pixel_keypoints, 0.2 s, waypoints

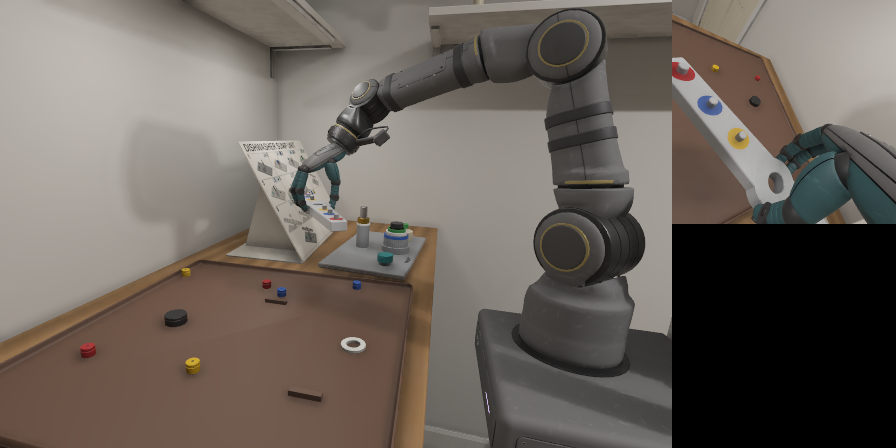R -36 -36 694, -2 97 23, -95 5 -31, 39, tips 13 11 105, 20 63 105, 5 62 105. Base. Camera 283, 3 -97 -23

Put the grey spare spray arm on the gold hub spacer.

R481371500491469497469470503t501522496i499490498m500489497 B498461500
